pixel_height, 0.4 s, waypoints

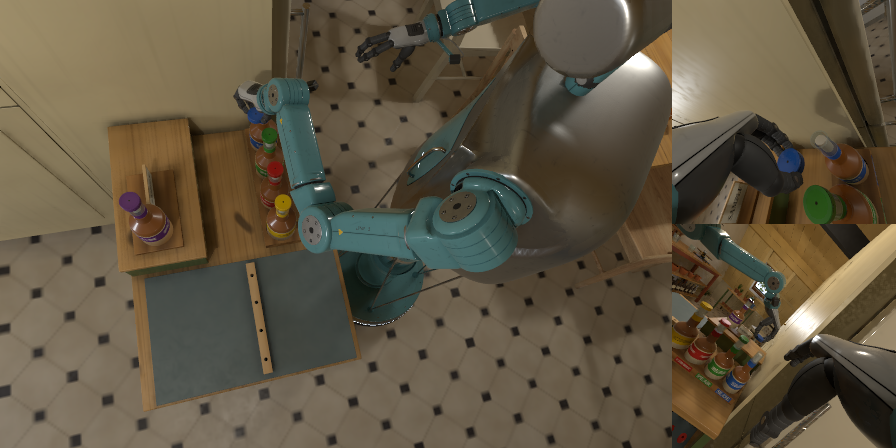R 241 862 720, -46 88 -11, -86 -48 -19, 96, tips 15 -12 123, 21 106 124, 4 106 125. L -62 919 577, 0 100 0, 79 0 -62, 33, tips 15 -22 124, 24 -70 126, 6 -71 125. Base. Camera 1194, 14 94 30, 99 -15 0

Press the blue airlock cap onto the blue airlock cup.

R377061332500500500500t500500500i500500500m500500500 L261096270501503499485t503472492i498515496m500513496
